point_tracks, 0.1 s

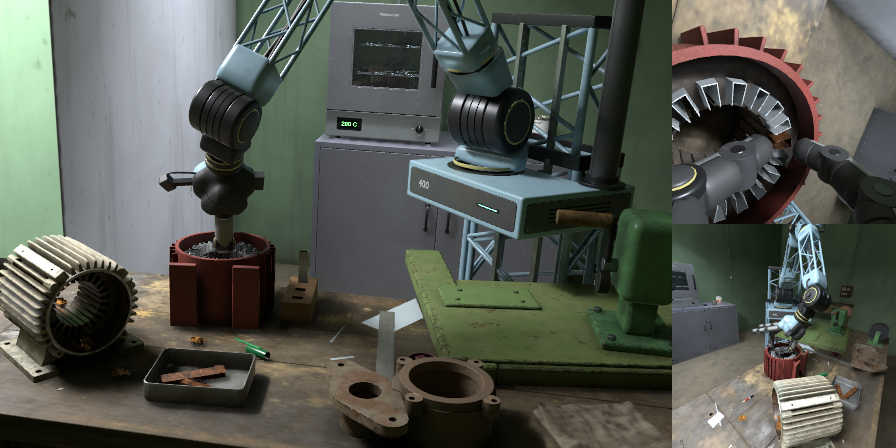R -201 18 1260, -14 65 75, -13 -76 64, 16, tips 0 -22 176, 30 121 160, 0 18 178, -30 124 157. Camera 505, 5 -96 -28
0: (222.9, 186.5, 1.170)
1: (221.9, 240.9, 1.249)
2: (221.3, 225.3, 1.272)
3: (0.000, -0.022, 0.176)
4: (0.030, 0.121, 0.160)
5: (0.000, 0.018, 0.178)
6: (-0.030, 0.124, 0.157)

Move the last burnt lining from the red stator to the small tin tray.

0: (222.9, 190.7, 1.172)
1: (221.8, 242.6, 1.254)
2: (221.4, 231.3, 1.270)
3: (0.000, -0.017, 0.176)
4: (0.030, 0.125, 0.157)
5: (0.000, 0.013, 0.178)
6: (-0.030, 0.124, 0.158)
